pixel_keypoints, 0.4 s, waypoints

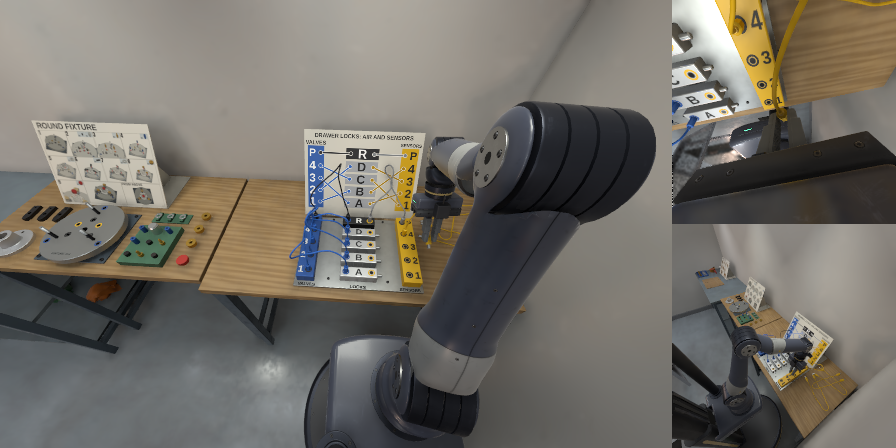R 256 35 630, 2 88 47, 100 -3 2, 13. Base. Camera 662, 0 -63 -78

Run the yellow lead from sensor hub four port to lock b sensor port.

R590459396573510461581508464 B500500500
